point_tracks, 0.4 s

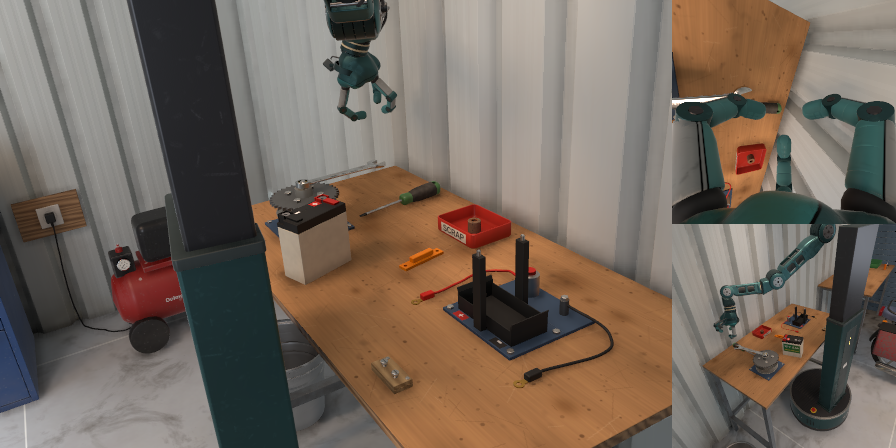R 93 -257 1439, 40 68 61, 88 -48 -3, 46, tips 0 -31 136, 27 16 136, -27 15 136. Base. Camera 573, -11 -90 -41
0: (355.8, 66.3, 1.366)
1: (363.0, 117.3, 1.440)
2: (388.3, 103.2, 1.438)
3: (0.000, -0.031, 0.136)
4: (0.027, 0.016, 0.136)
5: (-0.027, 0.015, 0.136)
base: (0.000, 0.000, 0.000)

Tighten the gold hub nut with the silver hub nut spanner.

0: (356.4, 72.3, 1.371)
1: (363.5, 122.8, 1.446)
2: (388.9, 108.7, 1.444)
4: (0.028, 0.016, 0.136)
5: (-0.026, 0.015, 0.136)
